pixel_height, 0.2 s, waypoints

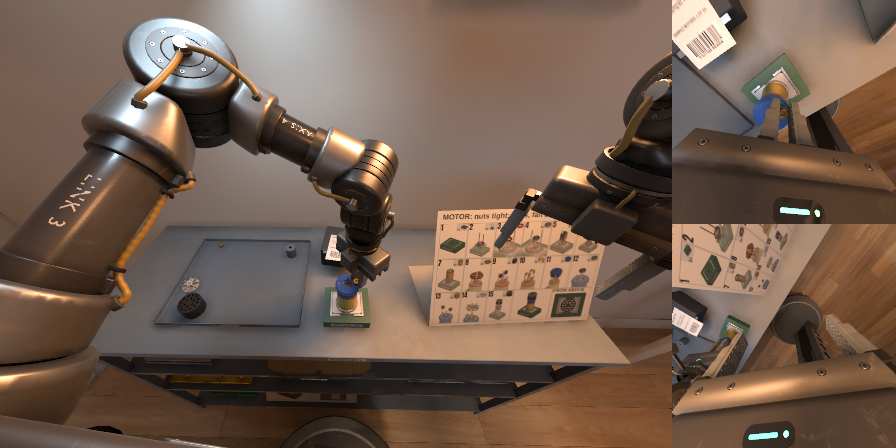R 299 250 195, 0 100 0, 70 0 -71, 110. L 53 448 300, 0 100 0, 64 0 -77, 13. Base. Camera 589, 0 67 74, 100 0 0

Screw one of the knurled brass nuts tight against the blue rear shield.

R549261339 L358278141500528500487 B500500500
